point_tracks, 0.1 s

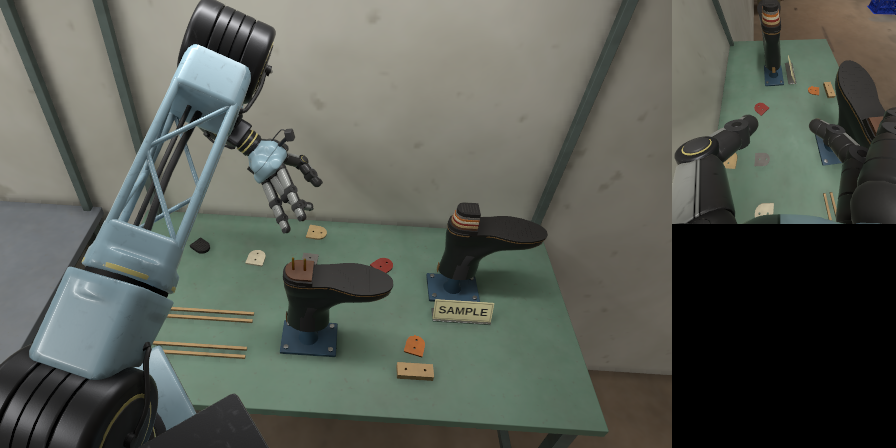R -65 -80 1265, 74 59 34, -20 67 -72, 69, tips 0 -47 175, 30 125 157, 0 45 178, -30 125 157. Base. Camera 1151, 4 -72 -69
0: (271.4, 160.6, 1.224)
1: (313.1, 180.0, 1.297)
2: (304.7, 202.4, 1.233)
3: (0.000, -0.047, 0.175)
4: (0.030, 0.125, 0.157)
5: (0.000, 0.045, 0.178)
6: (-0.030, 0.125, 0.157)
base: (0.000, 0.000, 0.000)

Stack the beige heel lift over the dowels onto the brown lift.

0: (272.6, 167.5, 1.244)
1: (311.5, 180.8, 1.330)
2: (310.3, 203.7, 1.265)
3: (0.000, -0.048, 0.175)
6: (-0.030, 0.124, 0.157)
